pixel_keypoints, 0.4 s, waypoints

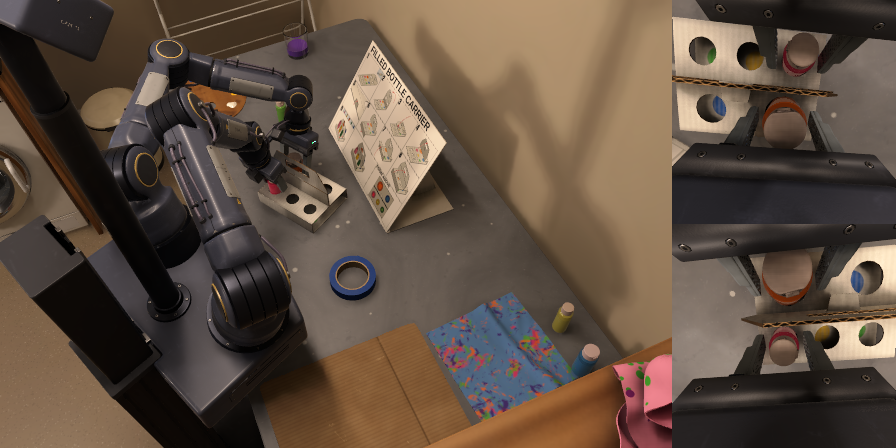R -162 -110 1580, 23 41 88, 79 46 -41, 48. L -110 -153 1607, -9 75 65, -79 -45 41, 63. Base. Camera 1250, -8 -60 -80

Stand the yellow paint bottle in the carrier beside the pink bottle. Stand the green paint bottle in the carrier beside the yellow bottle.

R420374456427403459446420459 L456324466443375467467393467 B500500500
